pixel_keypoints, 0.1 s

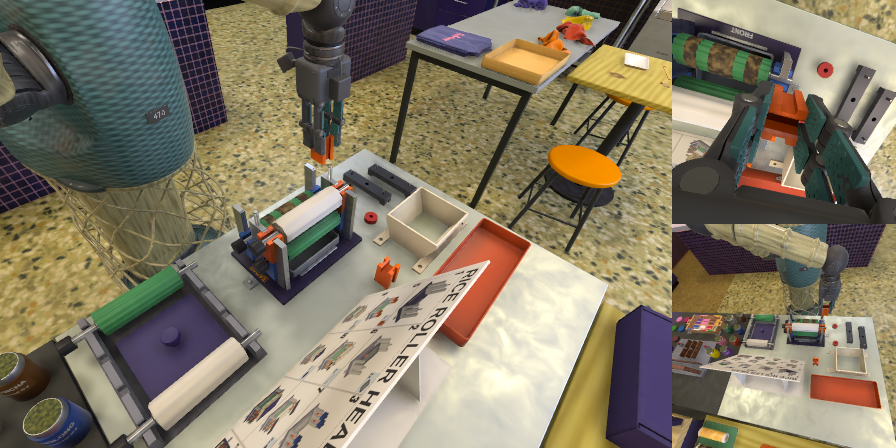R -27 -167 639, -5 68 73, 68 -51 52, 30. Base. Camera 1432, 5 -68 -73

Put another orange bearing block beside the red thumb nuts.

R502273519495368528502362504 B500500500
